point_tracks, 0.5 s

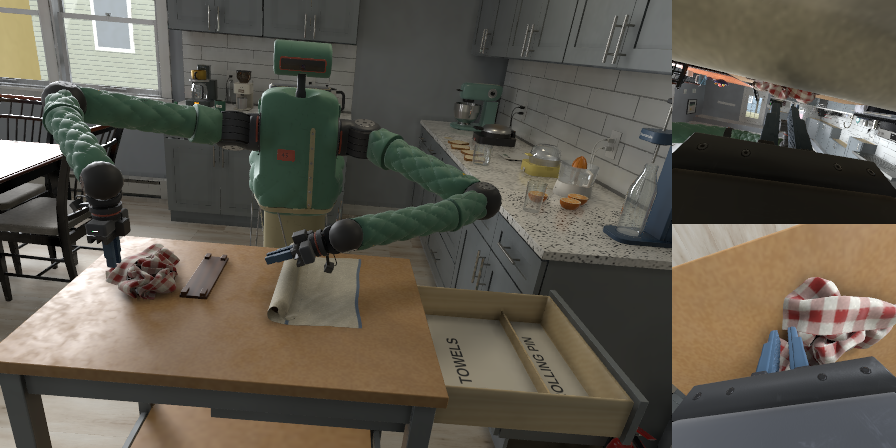R -548 90 1111, -8 91 42, 6 -41 91, 13. L -171 89 1187, -95 28 16, -5 37 -93, 13. Base. Camera 1473, 8 -92 -37
0: (106.3, 215.0, 1.061)
1: (109.6, 262.7, 1.096)
2: (116.3, 256.2, 1.126)
10: (312.9, 244.4, 1.167)
11: (269.0, 259.7, 1.172)
12: (271.2, 254.2, 1.202)
base: (0.000, 0.000, 0.000)

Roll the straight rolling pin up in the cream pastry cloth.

0: (106.2, 215.1, 1.061)
1: (109.4, 262.8, 1.096)
2: (116.2, 256.3, 1.126)
10: (310.7, 253.5, 1.178)
11: (265.0, 274.3, 1.153)
12: (271.6, 257.8, 1.241)
